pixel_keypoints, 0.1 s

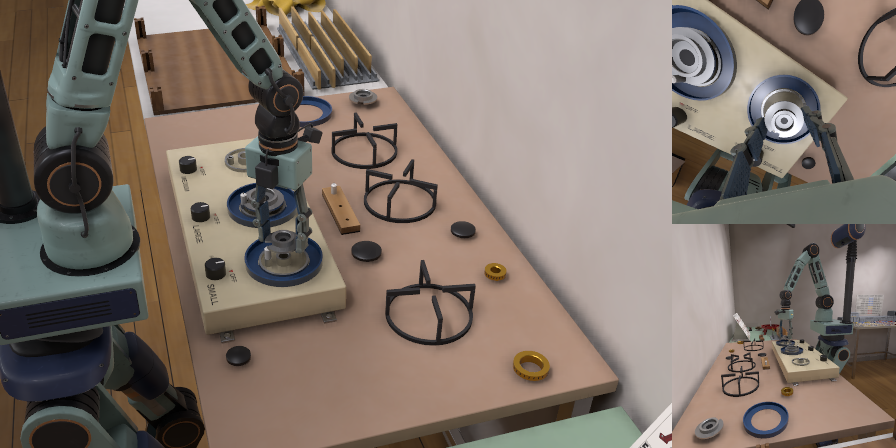R -93 18 1415, 0 81 59, 89 27 -36, 62. Base. Camera 966, 0 -81 -59

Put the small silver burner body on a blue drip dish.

R443429500429507499465523502 B500500500
